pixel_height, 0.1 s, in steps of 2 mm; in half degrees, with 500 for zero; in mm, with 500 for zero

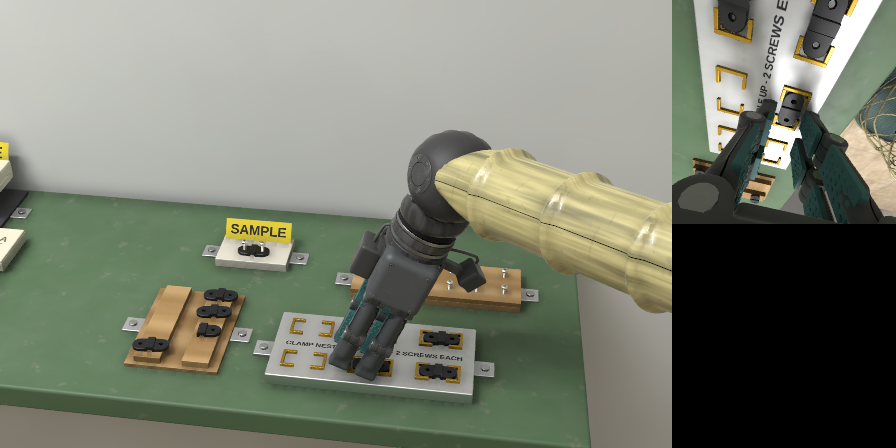R 27 692 843, -37 93 5, -15 -1 -99, 26. Camera 1533, 0 54 84, 100 0 0

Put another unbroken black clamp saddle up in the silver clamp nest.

R358344421500500500506
